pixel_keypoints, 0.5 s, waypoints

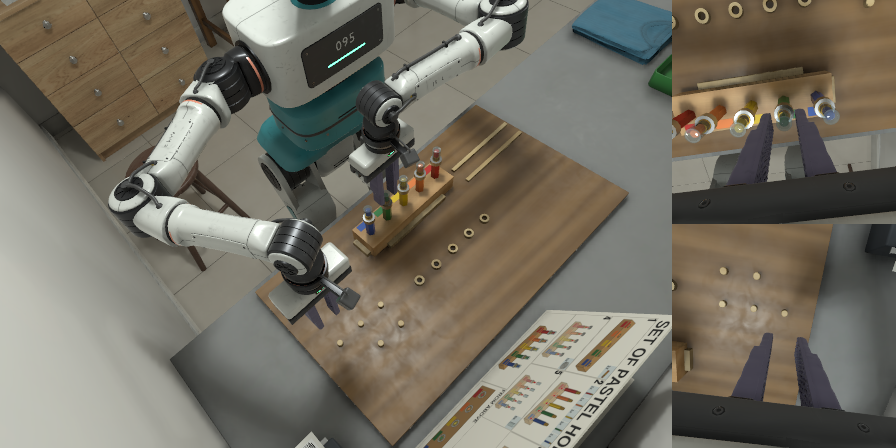R -20 165 843, 14 52 84, -73 63 -27, 28. L 107 -66 992, 13 52 84, -74 62 -27, 28. Base. Camera 970, -14 -52 -84

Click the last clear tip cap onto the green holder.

R477594500498620500479646500 L571335466557416464586379475 B500500500
